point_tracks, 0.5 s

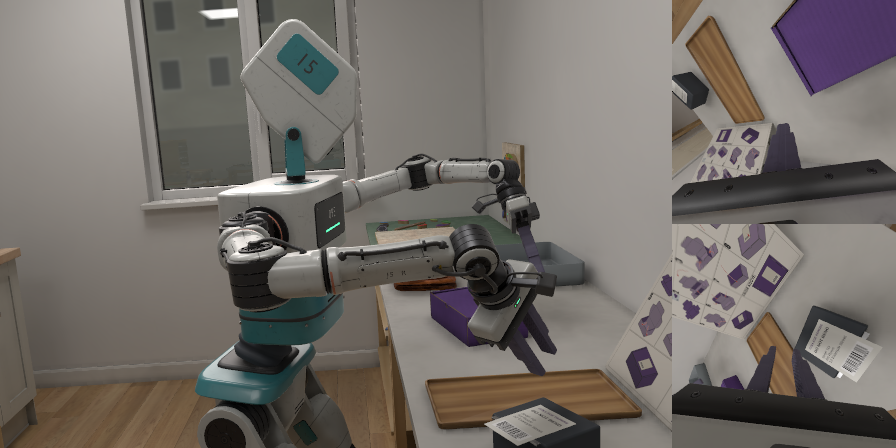R 327 212 999, 53 67 51, -57 74 -37, 30. L 470 108 1455, 22 91 -34, 26 28 92, 0. Base. Camera 559, -7 -98 -17
0: (510.8, 311.0, 0.937)
1: (547.2, 343.4, 1.008)
2: (533.2, 369.1, 0.989)
10: (520.7, 222.4, 1.496)
11: (537.3, 270.5, 1.464)
12: (537.6, 268.7, 1.446)
base: (0.000, 0.000, 0.000)

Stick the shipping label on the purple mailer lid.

0: (511.5, 310.7, 0.938)
1: (547.7, 343.1, 1.009)
2: (533.7, 368.8, 0.991)
10: (520.5, 222.3, 1.497)
11: (537.3, 270.3, 1.465)
12: (537.6, 268.5, 1.447)
base: (0.000, 0.000, -0.208)
